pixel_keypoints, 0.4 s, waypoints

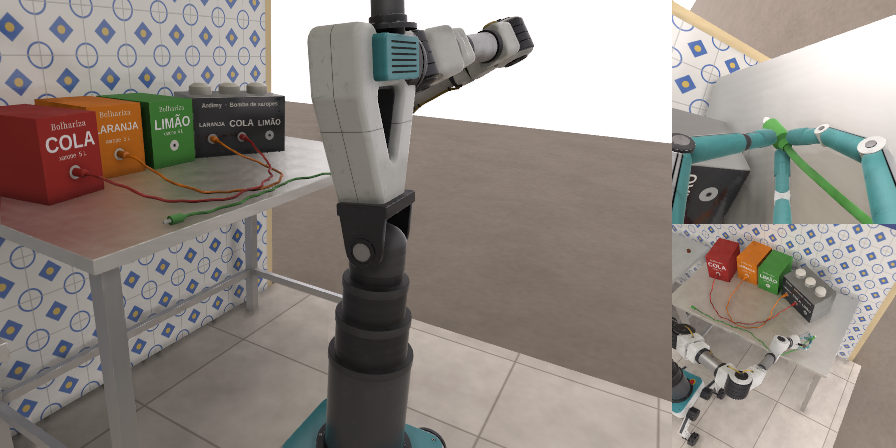R 10 -321 1706, -45 24 86, 23 96 -14, 10, tips 0 -15 197, 10 4 199, -9 3 198. Base. Camera 1178, 4 -94 -33

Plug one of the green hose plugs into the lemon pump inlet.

R485339475468359475470367475t500506498i488494496m512494495 B500500500
